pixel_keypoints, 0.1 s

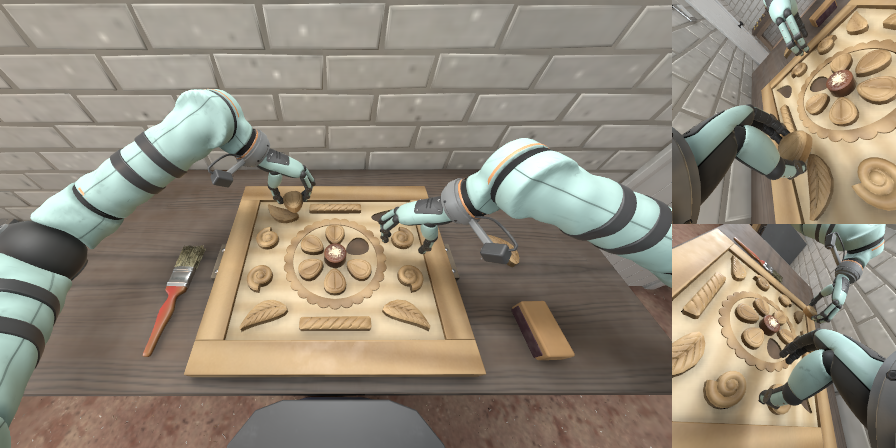R 123 33 437, 0 61 79, -91 -33 25, 53, tips 13 6 105, 18 72 105, 3 71 105. L -89 -55 506, -1 61 79, -98 17 -14, 35, tips 13 -13 105, 18 -61 105, 3 -61 105. Base. Head 0 40. Camera 452, 0 -62 -79

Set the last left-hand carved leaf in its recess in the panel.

R626450516619528519578514506t500500500i500500500m500500500 L469396467465469483484472462t501486498i500509498m500505498 B500500500
